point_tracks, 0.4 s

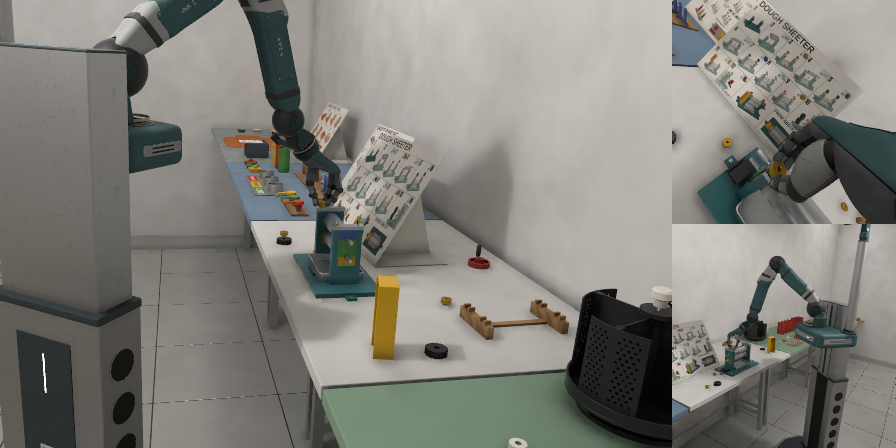R -37 -61 1608, -9 94 32, 88 -8 47, 15, tips 11 30 123, 22 60 125, 4 61 124. Base. Camera 1389, 6 -96 -26
0: (324.4, 152.9, 1.569)
1: (314.2, 199.6, 1.599)
2: (326.5, 198.8, 1.616)
3: (0.011, 0.030, 0.123)
4: (0.022, 0.060, 0.125)
5: (0.004, 0.061, 0.124)
base: (0.000, 0.000, 0.000)

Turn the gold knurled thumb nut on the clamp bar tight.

0: (325.9, 155.8, 1.549)
1: (316.5, 199.5, 1.603)
2: (324.3, 199.5, 1.608)
3: (0.021, 0.054, 0.114)
4: (0.020, 0.043, 0.117)
5: (0.004, 0.053, 0.121)
